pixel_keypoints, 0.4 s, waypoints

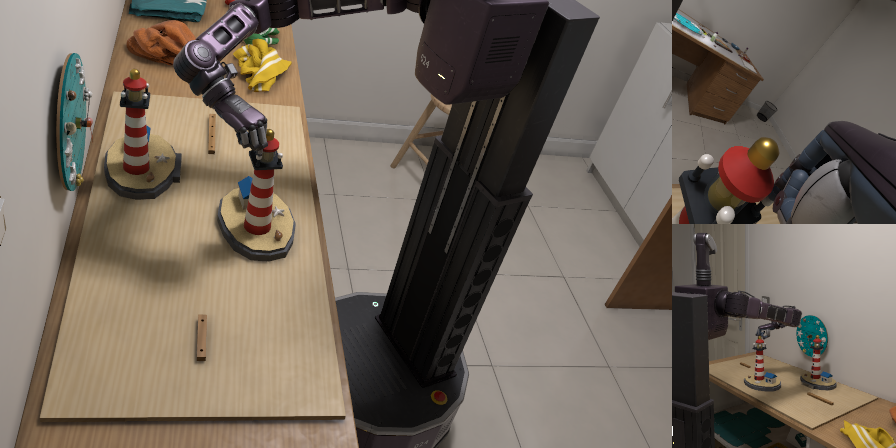R -150 -140 1340, 14 83 53, 81 21 -54, 0, tips 18 37 68, 14 40 105, 5 37 63, -9 34 56, -19 32 50. Base. Camera 1032, 17 -75 -64

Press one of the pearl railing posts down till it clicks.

R408309504418394504425397504t500500500i500500500m500500500r500500500l500500500 B500500500
